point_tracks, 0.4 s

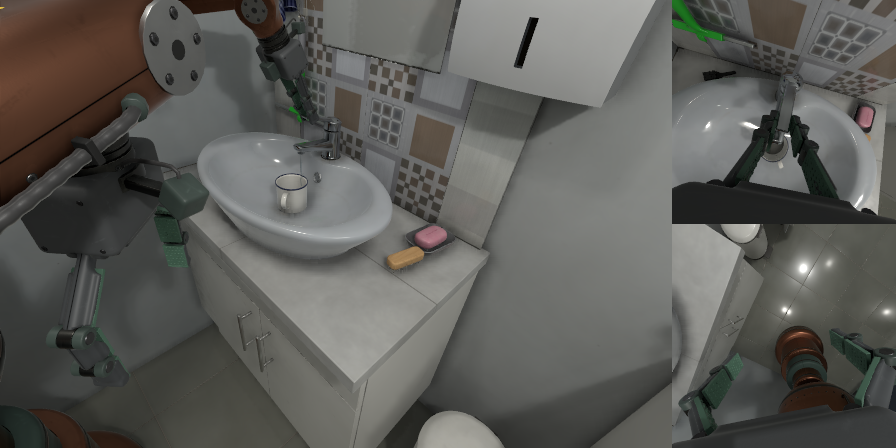R -197 96 360, -5 80 60, -2 60 -80, 138. L -71 -276 836, 29 53 80, 69 46 -55, 22. Camera 553, 5 -80 -60
0: (113.8, 222.4, 0.288)
1: (180.3, 261.3, 0.423)
2: (110.9, 384.3, 0.297)
10: (287.3, 69.3, 0.740)
11: (312.2, 114.6, 0.825)
12: (301.3, 109.8, 0.848)

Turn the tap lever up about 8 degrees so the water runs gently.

0: (113.8, 222.7, 0.288)
1: (180.4, 261.4, 0.423)
2: (110.9, 384.6, 0.297)
10: (288.3, 67.7, 0.739)
11: (309.7, 112.4, 0.829)
12: (304.5, 110.2, 0.840)
